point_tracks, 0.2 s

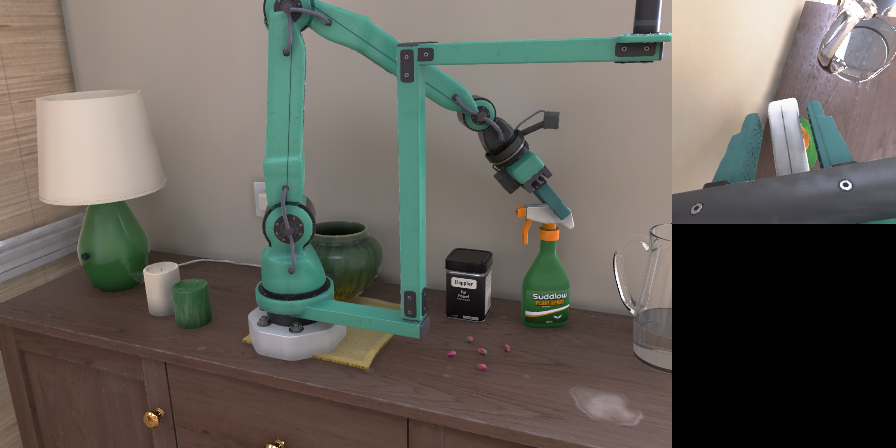R 378 -29 1080, 68 69 24, 3 30 -95, 40. Camera 1332, -5 -95 -30
0: (512.4, 155.8, 1.051)
1: (548.9, 201.5, 1.109)
2: (561.8, 211.0, 1.051)

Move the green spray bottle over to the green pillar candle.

0: (500.2, 175.3, 1.060)
1: (549.4, 206.5, 1.111)
2: (562.3, 216.3, 1.054)
